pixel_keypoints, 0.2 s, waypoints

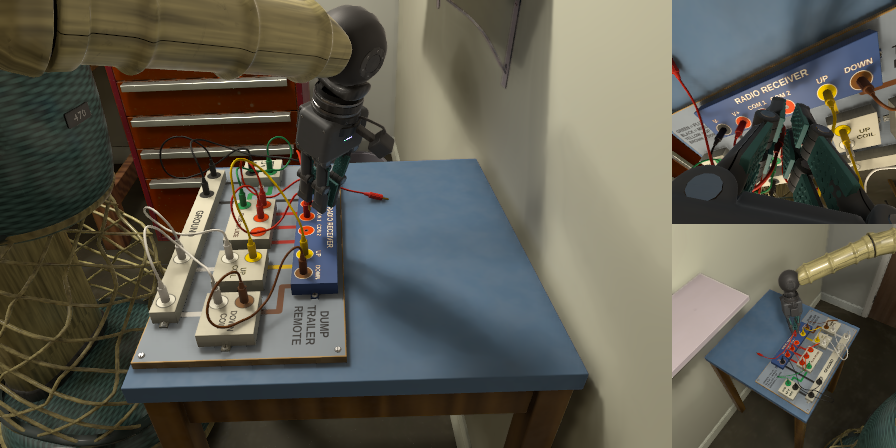R -26 -47 726, -18 68 71, -66 45 -60, 10. Camera 493, -3 -82 -58

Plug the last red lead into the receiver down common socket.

R496381517483467513475477521
